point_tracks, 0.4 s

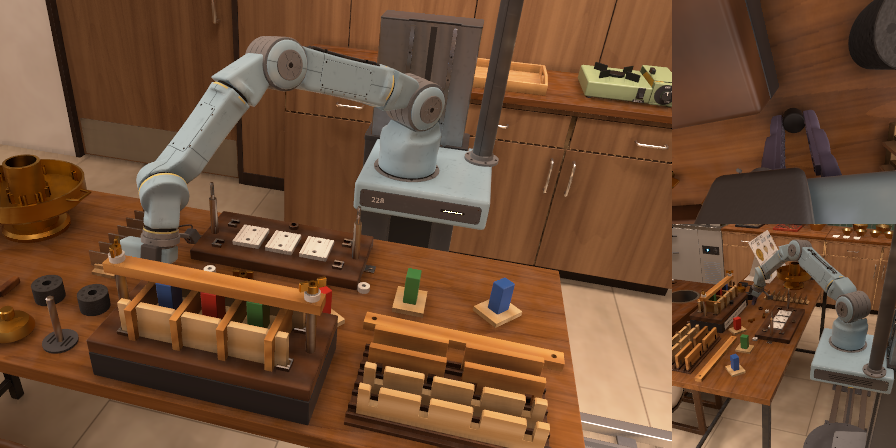R -337 121 1095, -12 96 25, -97 -17 18, 20. Base. Camera 704, 5 -86 -51
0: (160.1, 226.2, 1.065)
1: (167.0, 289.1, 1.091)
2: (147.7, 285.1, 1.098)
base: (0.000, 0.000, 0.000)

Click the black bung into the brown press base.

0: (167.7, 205.6, 1.058)
1: (171.9, 268.8, 1.085)
2: (157.3, 266.0, 1.090)
